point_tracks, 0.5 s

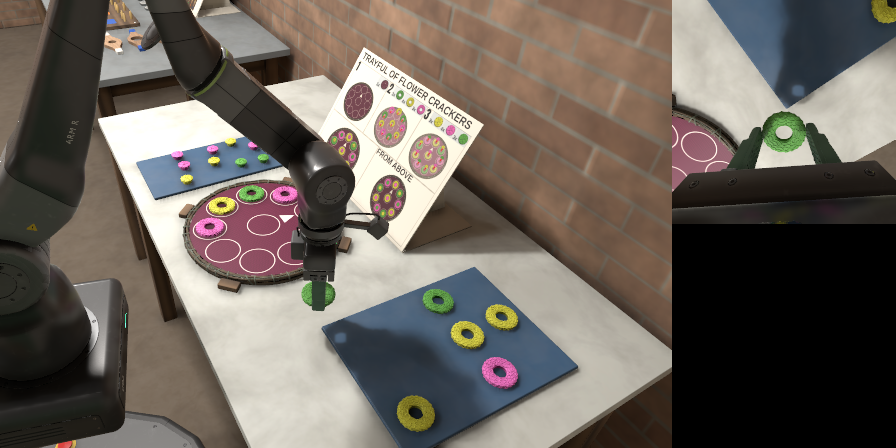R -28 108 882, -4 78 63, -2 63 -78, 56. Base. Camera 739, 4 -77 -63
0: (320.0, 232.7, 0.807)
1: (319.5, 272.0, 0.912)
2: (317.4, 305.1, 0.853)
base: (0.000, 0.000, 0.000)

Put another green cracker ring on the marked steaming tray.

0: (262.4, 197.1, 0.874)
1: (267.2, 237.4, 0.979)
2: (263.4, 265.4, 0.921)
